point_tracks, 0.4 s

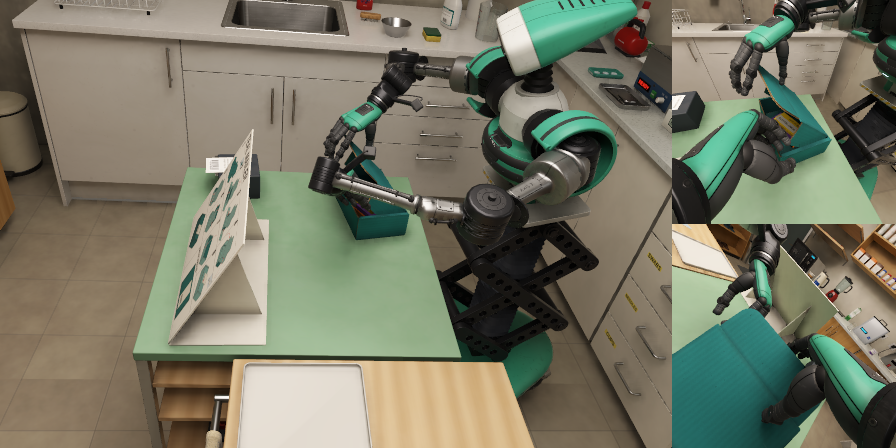R 40 -176 1427, -24 85 47, -74 16 -66, 96, tips 15 -9 123, 21 104 125, 4 106 125, -13 107 122, -28 104 102. L 69 -54 1326, 52 59 61, 20 62 -76, 19, tips 15 -30 124, 21 -64 125, 3 -64 125, -13 -65 121, -27 -67 109. Base. Camera 1683, 9 -80 -60
0: (363.0, 110.3, 1.370)
1: (366.5, 152.7, 1.465)
2: (333.9, 156.1, 1.389)
3: (0.015, -0.009, 0.123)
4: (0.021, 0.104, 0.125)
5: (0.004, 0.106, 0.125)
6: (-0.013, 0.107, 0.122)
7: (-0.028, 0.104, 0.102)
10: (338.0, 167.3, 1.252)
11: (366.0, 205.1, 1.310)
12: (362.1, 195.4, 1.341)
13: (0.015, -0.030, 0.124)
14: (0.021, -0.064, 0.125)
15: (0.003, -0.064, 0.125)
16: (-0.013, -0.065, 0.121)
17: (-0.027, -0.067, 0.109)
base: (0.000, 0.000, 0.000)

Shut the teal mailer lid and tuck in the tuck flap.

0: (355.5, 118.0, 1.378)
1: (359.4, 159.7, 1.473)
2: (326.6, 163.5, 1.397)
3: (0.015, -0.008, 0.123)
4: (0.021, 0.106, 0.124)
5: (0.004, 0.106, 0.126)
6: (-0.013, 0.106, 0.122)
7: (-0.028, 0.104, 0.103)
10: (349.8, 175.6, 1.199)
11: (375.3, 215.7, 1.262)
12: (370.9, 205.3, 1.291)
13: (0.015, -0.030, 0.125)
14: (0.021, -0.065, 0.125)
16: (-0.013, -0.064, 0.121)
17: (-0.027, -0.066, 0.109)
base: (0.000, 0.000, -0.001)
